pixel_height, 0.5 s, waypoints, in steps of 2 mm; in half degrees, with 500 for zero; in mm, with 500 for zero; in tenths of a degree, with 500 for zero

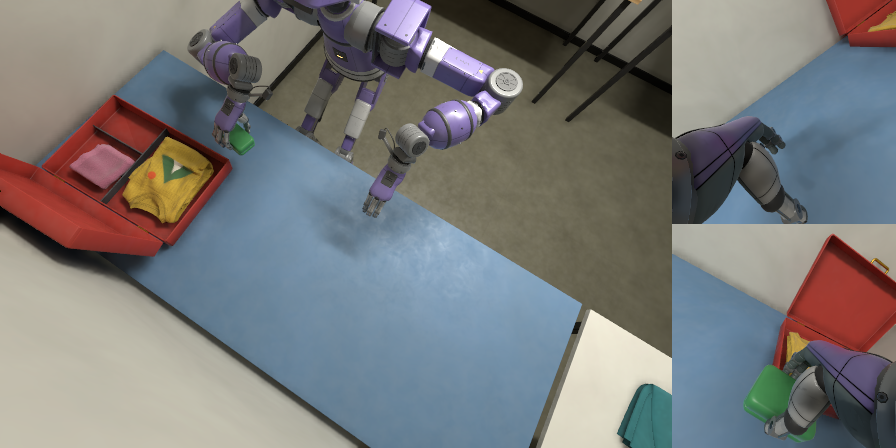R -236 965 609, 5 100 -4, -67 0 -74, 60, tips 16 8 125, 21 84 125, 4 84 126, -12 84 122. L 193 971 423, 0 100 1, 51 -1 86, 84, tips 15 3 124, 21 -97 126, 4 -96 125, -13 -97 122. Base. Camera 1899, 7 94 32, 100 -8 0

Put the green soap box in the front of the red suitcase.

R237137467500499500485t501521498i499488499m500493498r501498500 L374196464500500499501t500501500i500500500m500499500r500500500 B517507502
